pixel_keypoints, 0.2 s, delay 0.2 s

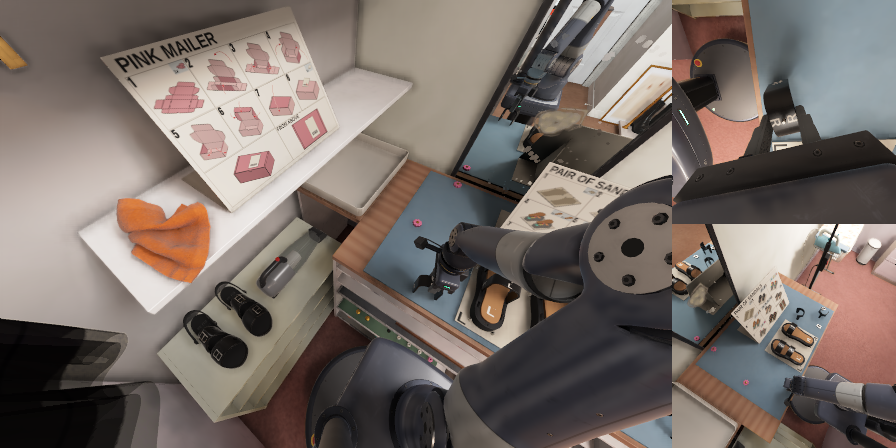R 279 168 642, 0 59 81, 34 -76 56, 35. Base. Camera 707, 0 -59 -81

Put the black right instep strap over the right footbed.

R630565423609598449609588420 B500500500
